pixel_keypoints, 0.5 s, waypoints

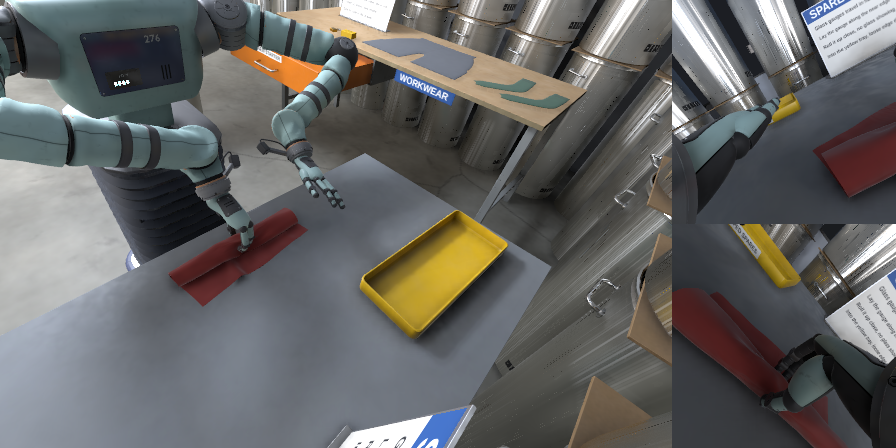R -201 37 677, -12 70 70, 72 55 -43, 27, tips 13 10 105, 18 49 106, 3 49 107. L -63 -44 759, -8 96 28, -79 -24 57, 25, tips 47 -87 63, 23 -120 81, 3 -128 86. Base. Camera 550, 12 -70 -70

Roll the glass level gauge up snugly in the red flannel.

R398456500393506511415538490t500492499i500528499m501526498 L476394500467468497479473503t501500501i500500500m500500500 B500500500
